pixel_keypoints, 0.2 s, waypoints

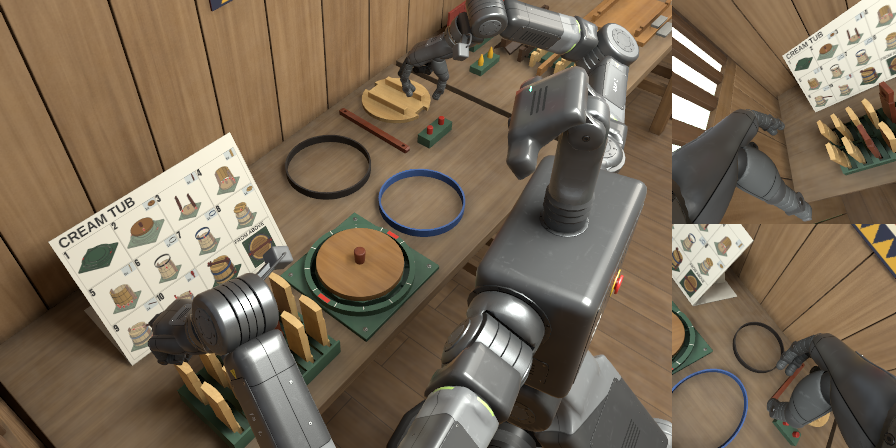R 185 -281 1374, 4 67 75, -92 -26 28, 40, tips 15 20 124, 24 74 126, 6 74 125, -10 40 66, -22 39 59. L -179 175 877, 4 67 75, 85 37 -38, 96, tips 15 12 123, 23 -106 124, 6 -106 125, -10 -40 66, -21 -39 59. Base. Camera 1146, -4 -67 -74

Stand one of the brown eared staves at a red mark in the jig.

Rt500499500r500500500l501500500 L347621505400725504336666507t500500500i499500500m500500500r500500500l500500500 B500500500
